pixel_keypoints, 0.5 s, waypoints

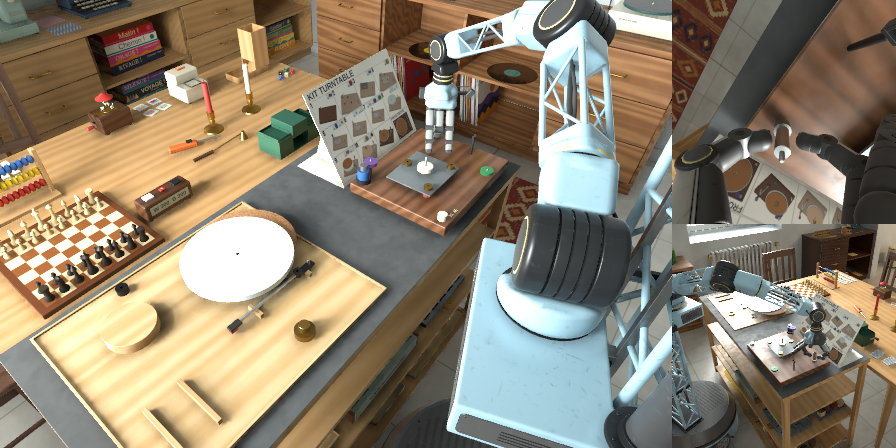R 323 -300 1536, 1 74 67, -8 67 -74, 28, tips 0 -26 158, 30 123 158, 0 25 160, -30 125 157. Base. Camera 1709, -1 -74 -67

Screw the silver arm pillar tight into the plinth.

R602310500597357498598365502t500505500i500502499m500495500r500500500 B500500500
